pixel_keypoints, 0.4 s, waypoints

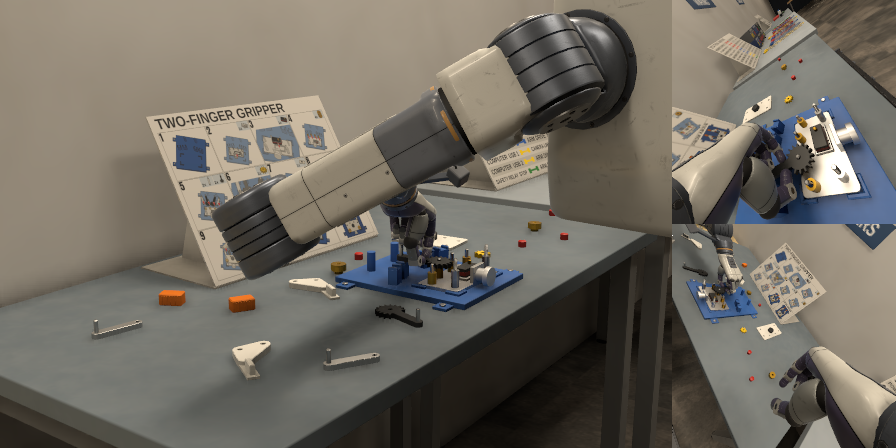R 520 -200 1610, 2 97 24, -99 -2 16, 8, tips 15 30 125, 15 64 126, 6 44 74, -10 40 66, -21 39 59. L 136 64 1404, 7 96 28, -36 28 -89, 3, tips 18 -33 107, 19 -58 108, 7 -44 68, -10 -41 60, -22 -40 54. Base. Camera 1233, -2 -97 -24

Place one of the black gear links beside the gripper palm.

R786235500792335500772335500t500500500i500500500m500500500r500500500l500500500 L581454501582565502586560499t500499499i500503499m500500500r500500500l500500500
